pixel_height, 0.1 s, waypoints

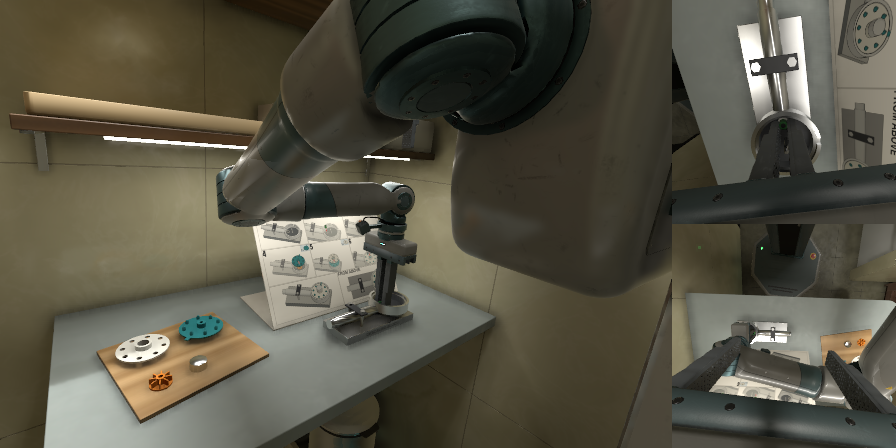R 79 -27 606, 1 100 -1, -85 1 -53, 128. L 145 355 739, 0 100 0, -62 0 78, 11. Base. Camera 406, 2 22 97, 100 -8 0

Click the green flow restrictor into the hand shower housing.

R380138433500500499500 L382300051499499500510
